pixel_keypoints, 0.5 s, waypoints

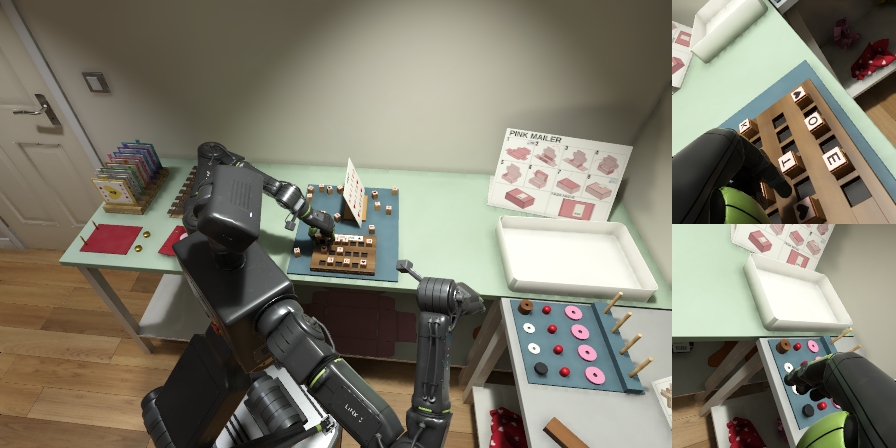R 262 211 925, 2 70 72, 78 -46 42, 96, tips 15 -12 123, 21 106 124, 4 106 125, -13 107 122, -28 104 102. L -44 66 1377, 2 70 71, -100 -3 6, 15, tips 15 -26 124, 16 -67 126, 7 -43 71, -10 -41 62, -22 -40 56. Base. Camera 1107, -2 -70 -72

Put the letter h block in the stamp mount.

R621589500595656500628614500 L483451551480495536492490544t500500500i499500500m499500503r500500503l501501503 B500500500
